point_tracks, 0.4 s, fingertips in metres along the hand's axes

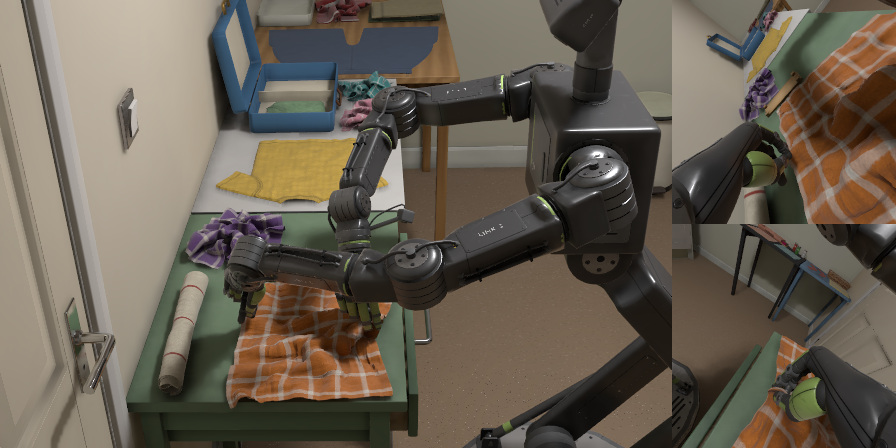R 68 183 1689, 16 86 48, -4 49 -87, 0, tips 16 39 123, 24 50 125, 6 50 123, -10 41 58, -21 40 53. L -167 176 1717, -19 85 48, 1 50 -87, 0, tips 17 -59 118, 23 -64 124, 4 -32 116, -10 -40 59, -21 -40 53. Base. Camera 1828, -3 -87 -50
0: (362.2, 267.2, 1.631)
1: (371.5, 318.2, 1.698)
2: (371.5, 324.5, 1.680)
3 thumb: (0.016, 0.039, 0.123)
4 index: (0.024, 0.050, 0.125)
5 middle: (0.006, 0.050, 0.123)
6 ring: (-0.010, 0.041, 0.058)
7 little: (-0.021, 0.040, 0.053)
10: (256.0, 263.2, 1.659)
11: (246.1, 319.2, 1.708)
12: (246.9, 313.0, 1.726)
13 thumb: (0.017, -0.059, 0.118)
14 index: (0.023, -0.064, 0.124)
15 middle: (0.004, -0.032, 0.116)
16 ring: (-0.010, -0.040, 0.059)
17 little: (-0.021, -0.040, 0.053)
base: (0.000, 0.000, 0.000)

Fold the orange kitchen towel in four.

0: (362.2, 261.8, 1.626)
1: (371.6, 313.1, 1.693)
2: (371.6, 319.4, 1.675)
3 thumb: (0.021, 0.077, 0.101)
4 index: (0.017, 0.029, 0.114)
5 middle: (0.004, 0.033, 0.113)
6 ring: (-0.010, 0.042, 0.056)
7 little: (-0.021, 0.041, 0.051)
10: (255.2, 257.7, 1.652)
11: (245.4, 314.0, 1.702)
12: (246.2, 307.8, 1.719)
13 thumb: (0.018, -0.069, 0.111)
14 index: (0.022, -0.054, 0.122)
15 middle: (0.004, -0.039, 0.118)
16 ring: (-0.010, -0.041, 0.055)
17 little: (-0.021, -0.042, 0.051)
